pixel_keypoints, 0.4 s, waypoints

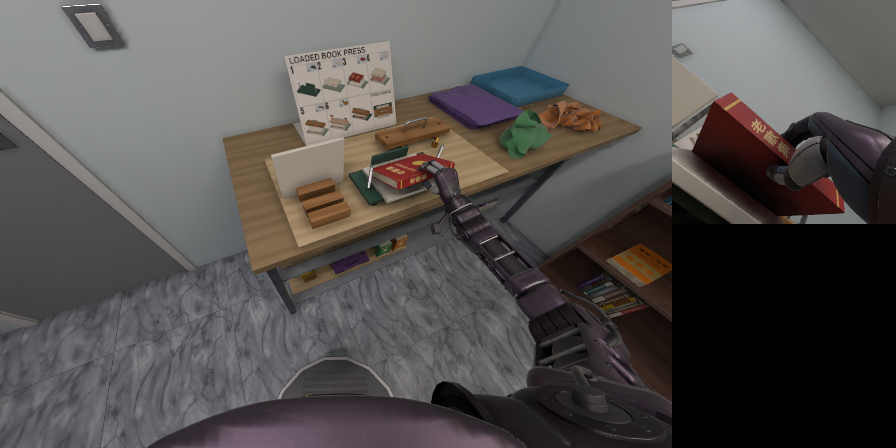R 246 -143 636, -39 -47 79, -16 -81 -56, 20, tips 14 22 104, 21 55 105, 6 55 106, -8 36 47, -18 35 43. Base. Camera 529, 0 -60 -80

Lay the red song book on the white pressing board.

R616467541584448528583437542t503528489i497487496m499485493r500500500l500500500 B500500500
